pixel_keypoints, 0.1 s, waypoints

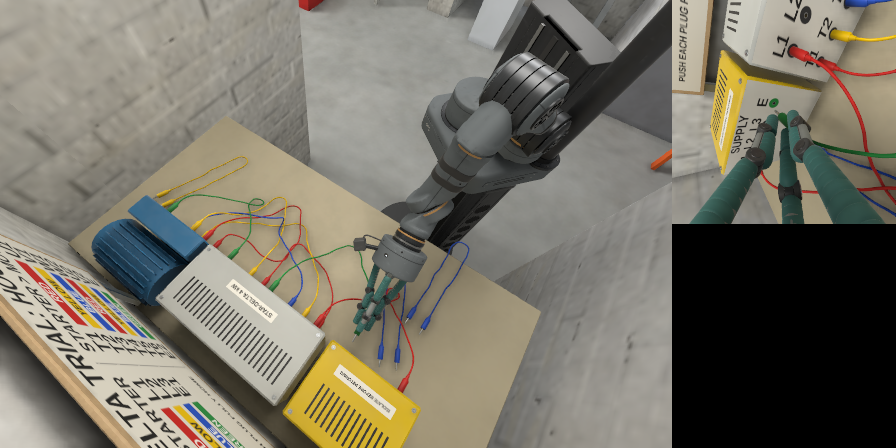R 59 218 666, -44 88 19, -61 -44 66, 16. Base. Camera 831, 3 -45 -90

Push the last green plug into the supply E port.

R549590505526662513519652498 B500500500
